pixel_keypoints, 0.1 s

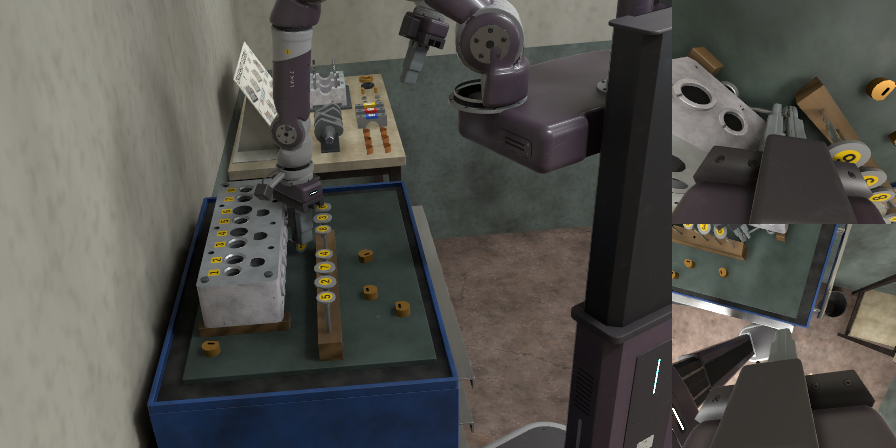R 147 -296 1471, -28 91 30, -45 -40 80, 0. L -66 22 1404, 7 87 48, 66 32 -68, 9. Base. Camera 736, -8 -87 -48

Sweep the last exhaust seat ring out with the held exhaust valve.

R590193500 L459433500468520501462513500
